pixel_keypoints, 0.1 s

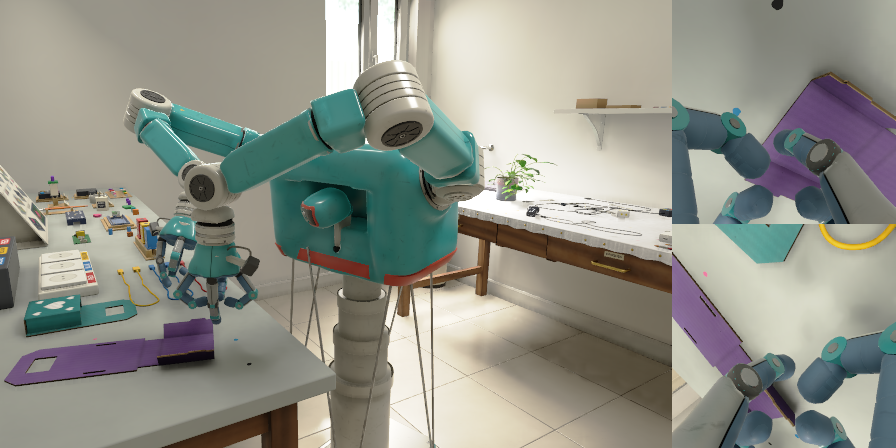R -320 110 911, -19 93 -32, 93 28 24, 6, tips 0 0 123, 19 0 91, 0 19 91, -19 0 91. L -193 150 770, -4 98 22, 6 22 -97, 6, tips 0 1 123, 20 0 91, 0 -19 91, -19 0 91. Base. Camera 375, 0 -98 -22

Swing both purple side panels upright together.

R348499508326583509337587507t500501500i500500500m500500501r500500500 L381528508384640504385629509t500500500i500500500m500499500r501500501 B500500500
